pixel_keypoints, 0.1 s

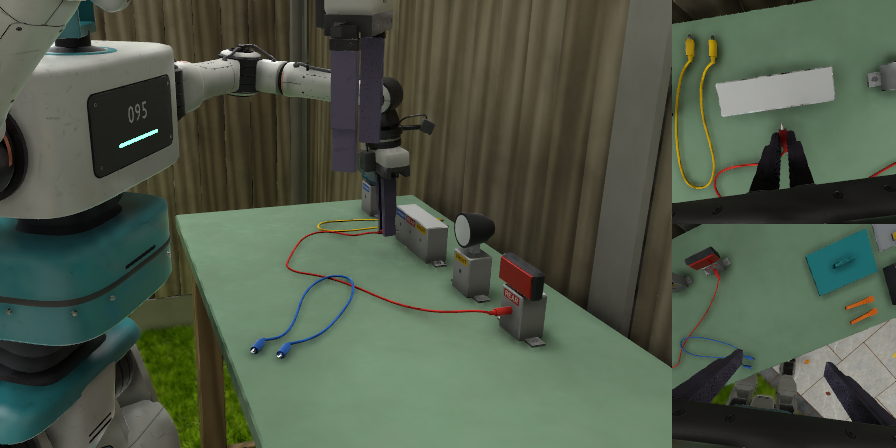R 24 -86 774, -1 95 32, -23 31 -92, 128. L 99 8 1393, 5 94 34, 32 31 -90, 11. Base. Camera 1350, 1 -95 -32

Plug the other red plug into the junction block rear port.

R524210500 L553419504557509507553505500 B500500500
